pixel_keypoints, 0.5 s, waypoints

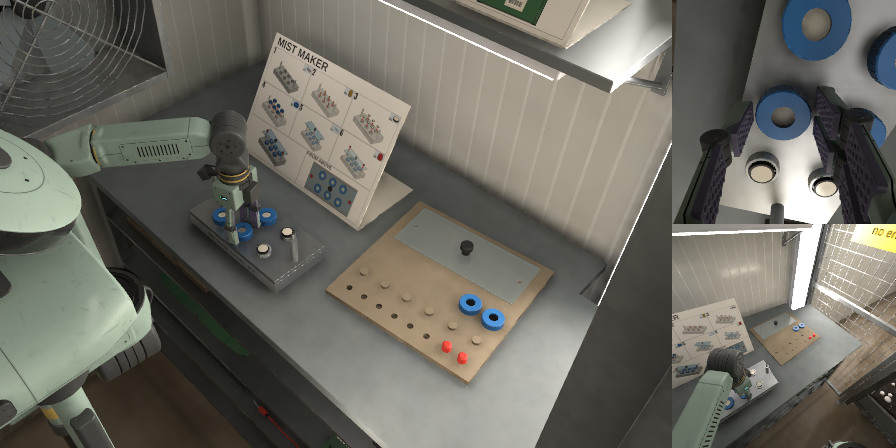R -199 7 1411, 0 70 71, 46 -63 62, 50. Camera 1074, 0 -70 -71

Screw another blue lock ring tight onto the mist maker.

R399441500394514506417494494
